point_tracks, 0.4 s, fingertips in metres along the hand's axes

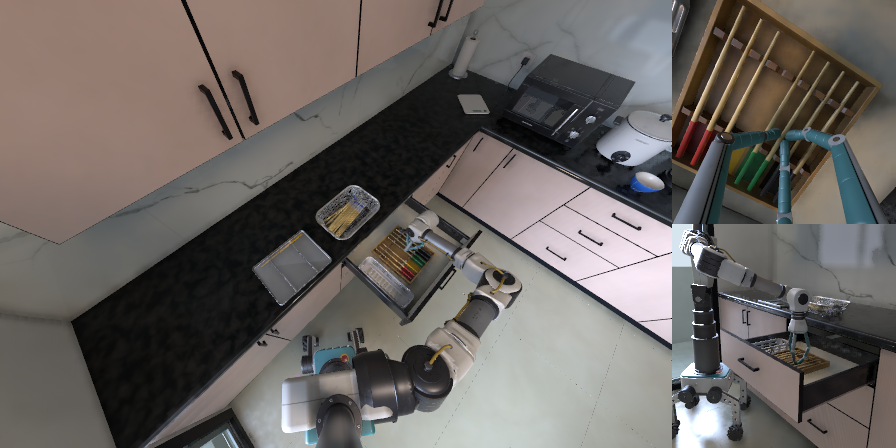R 400 131 1230, 1 50 87, 71 -62 35, 4, tips 0 -10 199, 5 5 198, -5 5 198. Base. Camera 1162, -1 -50 -87
0: (414.3, 237.2, 1.126)
1: (406.5, 248.4, 1.226)
2: (409.1, 245.5, 1.234)
3 thumb: (0.000, -0.010, 0.199)
4 index: (0.005, 0.005, 0.198)
5 middle: (-0.005, 0.005, 0.198)
base: (0.000, 0.000, 0.000)

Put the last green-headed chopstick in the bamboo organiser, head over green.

0: (414.2, 237.2, 1.126)
1: (406.2, 248.5, 1.225)
2: (409.2, 245.3, 1.235)
3 thumb: (0.000, -0.012, 0.199)
4 index: (0.006, 0.005, 0.198)
5 middle: (-0.007, 0.005, 0.198)
